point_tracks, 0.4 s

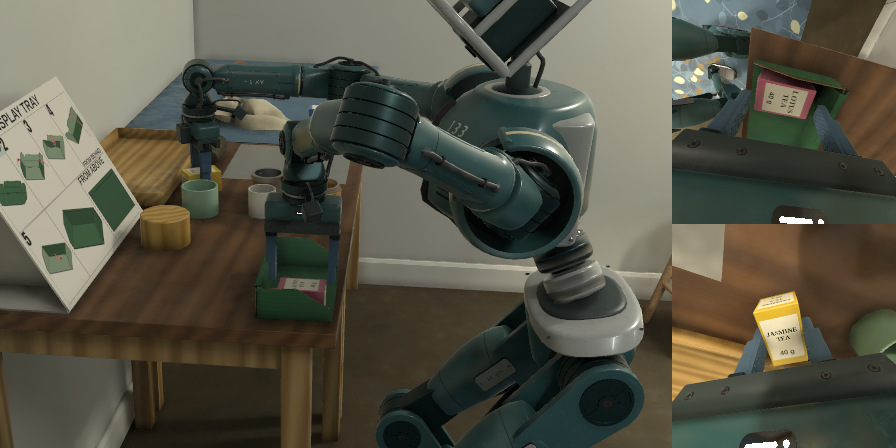R -279 -100 1924, -2 93 38, 46 35 -82, 42. L -51 74 1419, -3 92 38, -100 -5 5, 79. Base. Camera 668, 3 -93 -37
0: (198.5, 118.6, 1.878)
1: (195.2, 170.3, 1.949)
2: (205.4, 179.4, 1.898)
10: (302.8, 197.9, 1.374)
11: (268.9, 269.6, 1.421)
12: (333.7, 273.3, 1.417)
base: (0.000, 0.000, 0.000)

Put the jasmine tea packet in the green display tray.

0: (198.0, 89.9, 1.850)
1: (195.5, 144.0, 1.917)
2: (204.0, 151.3, 1.874)
10: (305.8, 161.0, 1.309)
11: (270.2, 237.5, 1.357)
12: (338.1, 241.3, 1.352)
